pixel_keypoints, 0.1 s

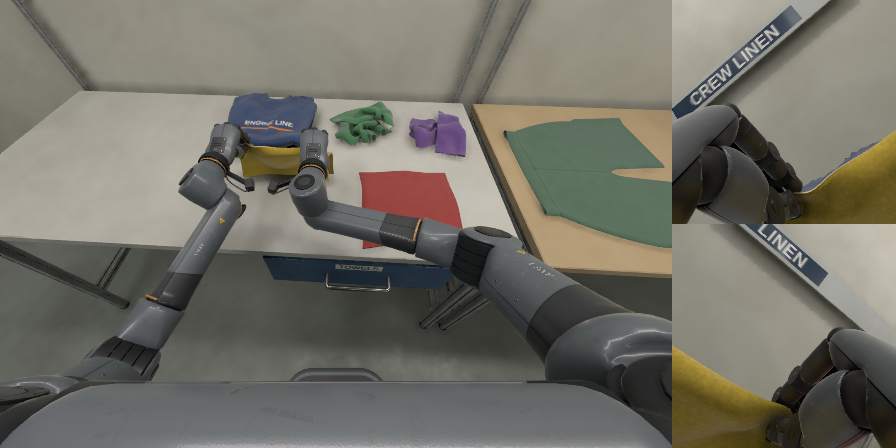R -61 -212 692, 4 -24 97, 4 -97 -25, 0, tips 16 35 123, 24 51 125, 6 53 126, -13 48 121. L -251 -224 693, 6 -24 97, -5 97 24, 0, tips 16 -36 124, 24 -52 125, 6 -50 126, -13 -48 121. Base. Head 0 55. Camera 1403, 0 -57 -82

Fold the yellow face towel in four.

R470384507477390504477379503t506540478i498473485m500484491r500500500 L388376507409384504408373503t507459478i498527486m500516491r500500500 B500500500
